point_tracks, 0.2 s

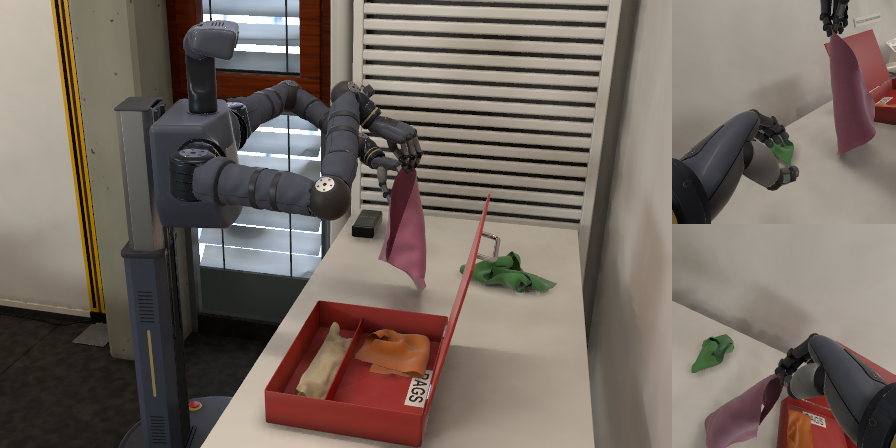R 173 -143 1886, 26 88 41, 91 -7 -42, 0, tips 13 48 120, 21 53 125, 4 55 124, -13 51 122, -28 52 110. L 172 -79 2187, 20 95 -24, -72 31 63, 44, tips 15 -17 124, 21 -77 126, 4 -77 125, -12 -78 122, -28 -79 109. Base. Camera 1747, 0 -93 -38
0: (395.8, 116.8, 1.838)
1: (403.2, 163.8, 1.891)
2: (411.1, 163.0, 1.882)
3: (0.013, 0.048, 0.120)
4: (0.021, 0.053, 0.125)
5: (0.004, 0.055, 0.124)
6: (-0.013, 0.051, 0.122)
7: (-0.028, 0.052, 0.110)
10: (387.8, 154.6, 2.216)
11: (388.2, 198.5, 2.207)
12: (405.9, 190.9, 2.167)
13: (0.015, -0.017, 0.124)
14: (0.021, -0.077, 0.126)
15: (0.004, -0.077, 0.125)
16: (-0.012, -0.078, 0.122)
17: (-0.028, -0.079, 0.109)
base: (0.000, 0.000, 0.000)

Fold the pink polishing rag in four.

0: (397.7, 113.3, 1.835)
1: (404.7, 160.7, 1.887)
2: (412.4, 160.2, 1.877)
3: (0.017, 0.057, 0.116)
4: (0.020, 0.044, 0.121)
5: (0.004, 0.052, 0.123)
10: (386.5, 155.2, 2.215)
11: (386.2, 199.3, 2.206)
12: (405.6, 191.1, 2.165)
13: (0.015, -0.015, 0.124)
14: (0.021, -0.078, 0.126)
15: (0.004, -0.078, 0.125)
16: (-0.012, -0.079, 0.122)
17: (-0.028, -0.081, 0.109)
